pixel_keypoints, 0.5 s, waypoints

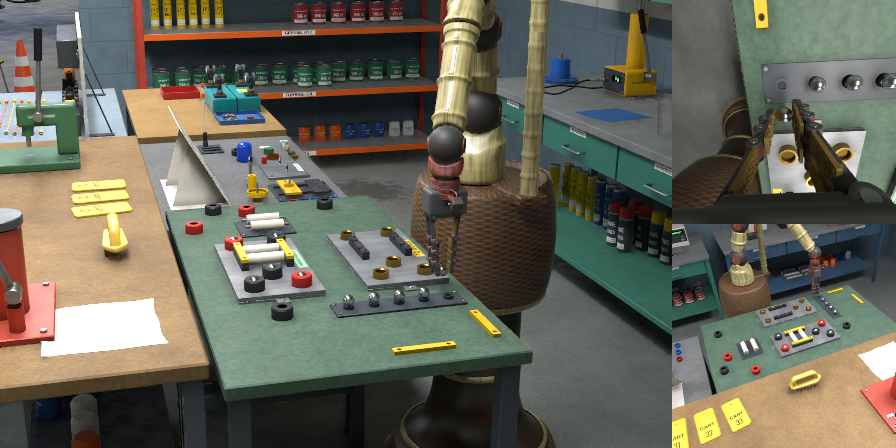R 241 91 2203, 0 95 31, -97 8 -24, 24. Base. Camera 832, 0 -95 -31

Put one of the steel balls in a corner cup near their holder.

R593467532599539531584540532
